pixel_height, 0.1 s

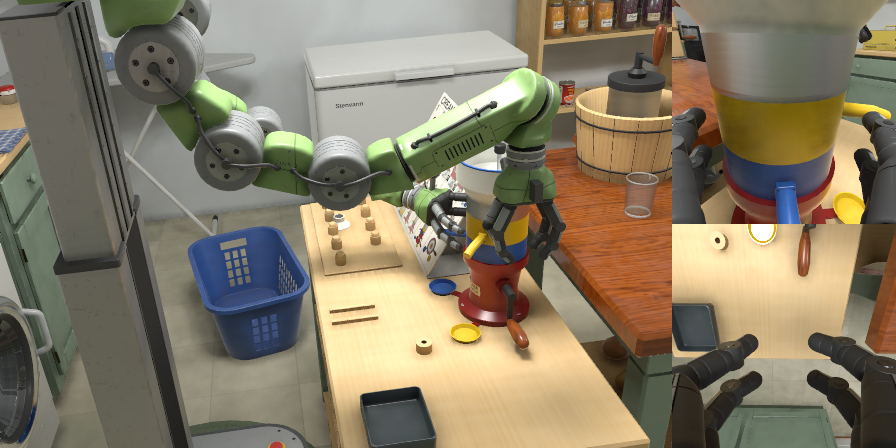R 269 577 984, 1 100 -7, 99 0 16, 41, tips 18 -29 147, 18 28 146, -18 28 146, -18 -28 146. L 247 665 1250, 72 9 -69, -69 0 -72, 126, tips 18 74 147, 18 -74 147, -18 -74 147, -18 74 147. Base. Camera 856, -3 46 89, 100 7 0

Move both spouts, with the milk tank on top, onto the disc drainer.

R521248279500500500501t500500500i500500500m500500500r500500500 L487225188501511501500t500500500i500500500m500500500r500500500 B500500500
